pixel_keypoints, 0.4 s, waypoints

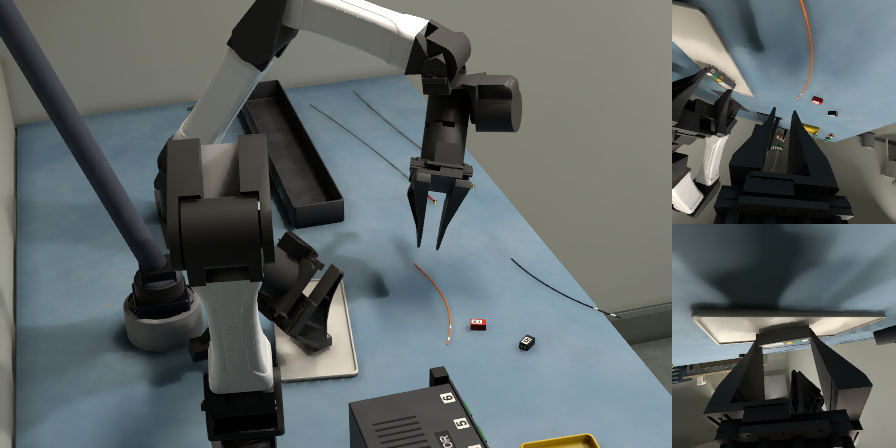R -40 137 1381, 60 41 69, -56 -41 72, 61. L 124 22 1443, -14 98 -17, 99 14 0, 22. Camera 831, -4 -86 -50

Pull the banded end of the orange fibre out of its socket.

R407612502484681504455642499 L602394500607526500576519500
